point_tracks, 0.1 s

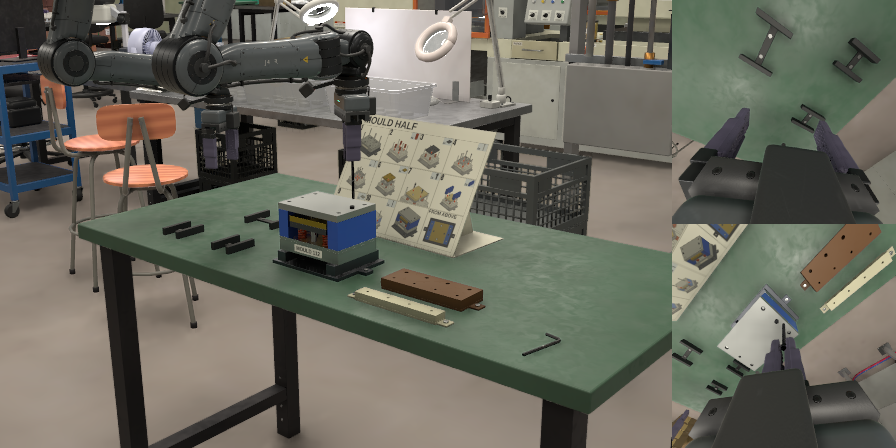R 32 -139 1752, 2 96 29, 23 28 -93, 8. L -274 -157 2117, 2 96 29, -37 28 -89, 94. Base. Camera 622, -2 -96 -29
0: (350.4, 92.9, 1.717)
1: (349.3, 151.6, 1.765)
2: (352.9, 154.5, 1.739)
10: (218.3, 108.3, 2.082)
11: (209.5, 162.9, 2.066)
12: (232.4, 153.0, 2.167)
base: (0.000, 0.000, 0.000)

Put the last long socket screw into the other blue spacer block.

0: (339.9, 89.5, 1.736)
1: (339.2, 148.1, 1.781)
2: (342.4, 150.1, 1.762)
